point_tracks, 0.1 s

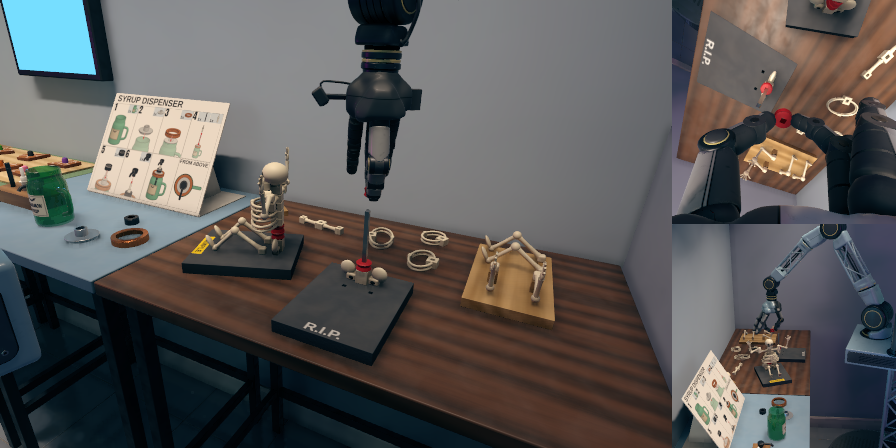R 62 -69 670, -3 92 39, -1 -39 92, 19, tips 0 -23 175, 30 105 172, 0 19 177, -30 99 175. Camera 380, 3 -92 -38
0: (376.9, 107.9, 0.623)
1: (372.9, 185.5, 0.652)
2: (370.8, 178.7, 0.688)
3: (0.000, -0.023, 0.175)
4: (0.030, 0.105, 0.172)
5: (0.000, 0.019, 0.177)
6: (-0.030, 0.099, 0.175)

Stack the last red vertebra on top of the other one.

0: (380.2, 104.2, 0.601)
1: (374.8, 183.4, 0.636)
2: (374.1, 179.2, 0.658)
3: (0.000, -0.003, 0.167)
4: (0.030, 0.107, 0.170)
5: (0.000, -0.012, 0.162)
